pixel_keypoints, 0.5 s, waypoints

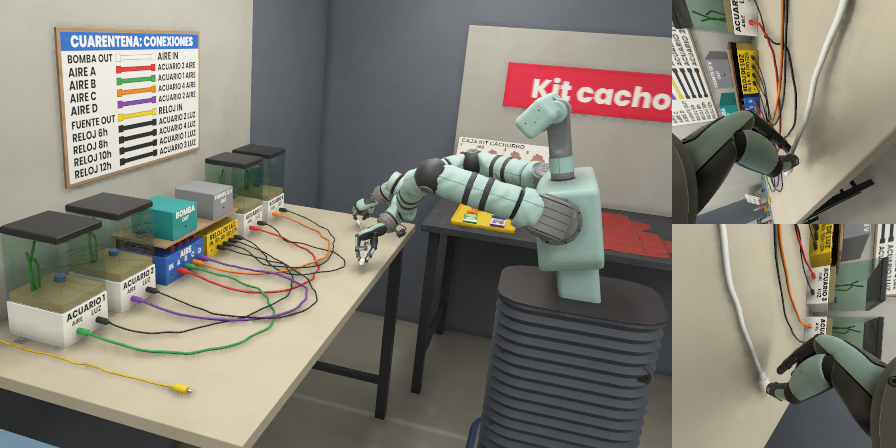R 87 -23 2225, -17 57 80, -98 0 -21, 8, tips 13 25 105, 13 54 106, 5 36 62. L 80 102 1830, -18 90 -40, 98 13 -16, 0, tips 13 -31 104, 13 -48 105, 6 -37 54. Base. Camera 1501, 7 -95 -30

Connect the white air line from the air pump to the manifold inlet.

R531470501528497503517497502t500501500i500500500m500500500 L532496500t501495498i501505498m500500501 B500500500
